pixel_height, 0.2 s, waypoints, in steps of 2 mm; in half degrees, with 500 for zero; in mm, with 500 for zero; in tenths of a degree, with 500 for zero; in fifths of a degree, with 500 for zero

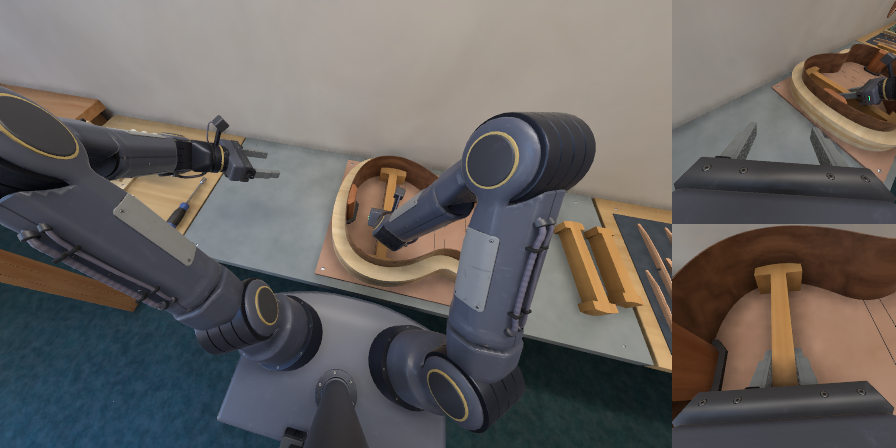R 168 642 409, 17 70 69, 97 0 -23, 28. L -189 482 472, 70 57 42, 52 0 -86, 77. Base. Head 13 60. Camera 1535, 0 87 50, 100 0 0

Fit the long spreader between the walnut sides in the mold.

R386212447500500500530 L268163526500500500500 B500500500
